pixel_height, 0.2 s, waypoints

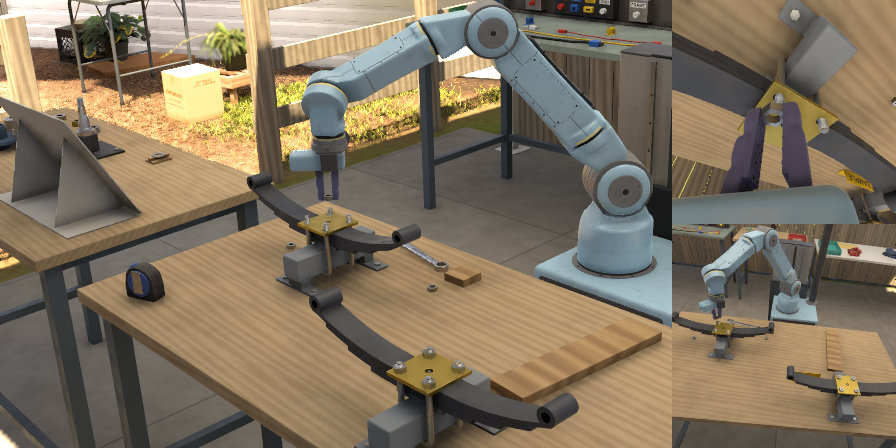R -54 673 1843, -1 100 -1, 100 1 -5, 16. Camera 824, -3 37 93, 100 7 0

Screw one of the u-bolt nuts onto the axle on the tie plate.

R332196147500499500484
